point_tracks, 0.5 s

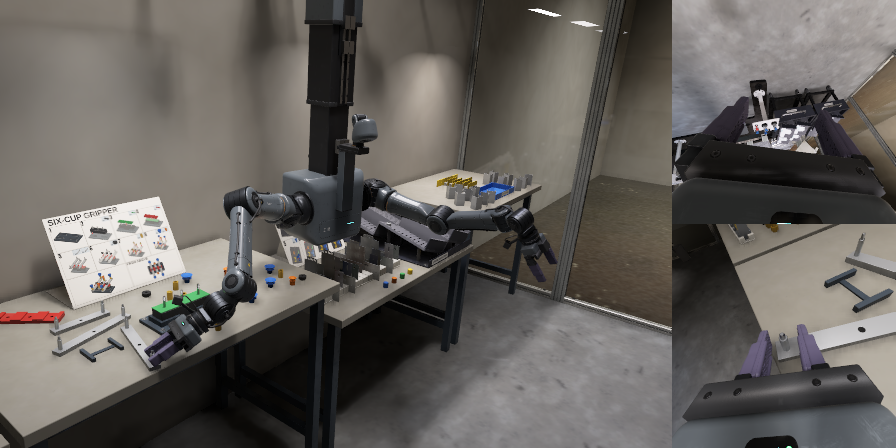R -479 344 1363, -77 56 -30, -53 -29 80, 37. L 737 159 1824, 52 83 22, 62 -54 57, 94. Base. Camera 1658, 5 -95 -31
0: (191.1, 326.2, 1.400)
1: (154.6, 360.3, 1.341)
2: (149.2, 349.5, 1.386)
10: (530.8, 240.4, 1.797)
11: (551.9, 259.1, 1.856)
12: (539.4, 278.3, 1.791)
base: (0.000, 0.000, 0.000)

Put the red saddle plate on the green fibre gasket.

0: (184.7, 314.9, 1.396)
1: (149.5, 352.0, 1.327)
2: (142.2, 335.9, 1.398)
10: (530.7, 240.4, 1.798)
11: (551.9, 259.1, 1.857)
12: (539.4, 278.3, 1.791)
